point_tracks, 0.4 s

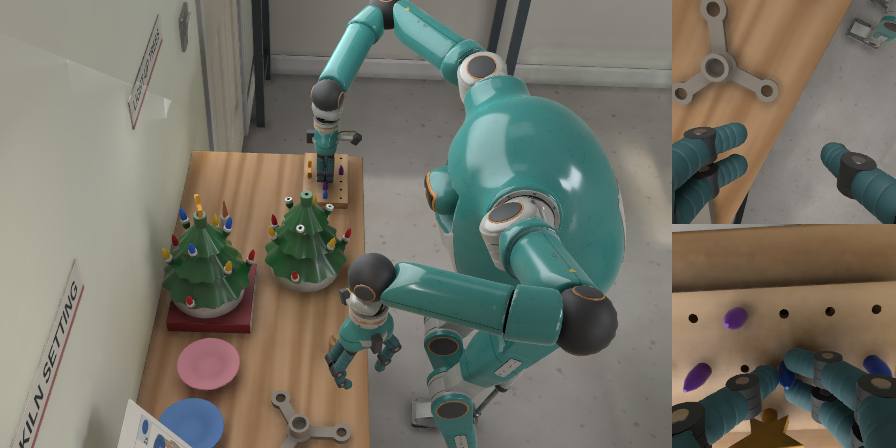R -26 -121 1896, -3 71 70, -1 70 -71, 3, tips 0 -12 146, 12 9 147, -12 7 147. L 44 245 1297, -4 71 70, 92 -26 31, 48, tips 0 33 146, 12 -32 147, -12 -32 147. Base. Camera 1282, 4 -71 -70
0: (325.3, 134.9, 1.811)
1: (324.3, 170.6, 1.904)
2: (324.1, 176.7, 1.888)
3: (0.000, -0.012, 0.146)
4: (0.012, 0.009, 0.147)
5: (-0.012, 0.007, 0.147)
10: (366.1, 324.9, 1.213)
11: (379.5, 363.0, 1.308)
12: (343.0, 375.7, 1.287)
13: (0.000, 0.033, 0.146)
14: (0.012, -0.032, 0.147)
15: (-0.012, -0.032, 0.147)
base: (0.000, 0.000, 0.000)

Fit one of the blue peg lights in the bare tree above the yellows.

0: (325.7, 126.0, 1.794)
1: (324.7, 163.2, 1.885)
2: (324.4, 168.5, 1.871)
3: (0.000, -0.008, 0.145)
4: (0.012, 0.006, 0.146)
10: (366.0, 324.7, 1.214)
11: (379.4, 362.9, 1.308)
12: (342.9, 375.6, 1.287)
